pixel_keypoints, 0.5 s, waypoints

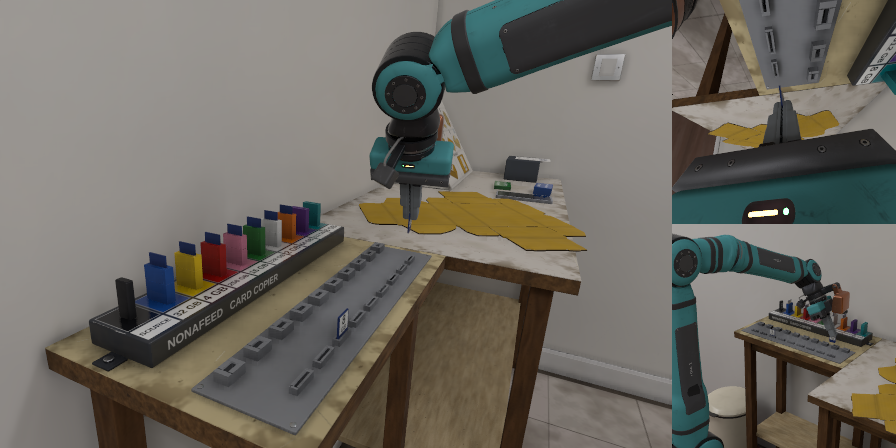R 119 -22 665, 12 70 70, -95 -13 29, 1. Camera 258, 4 -96 -29

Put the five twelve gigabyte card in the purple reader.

R553328504544427513534427501
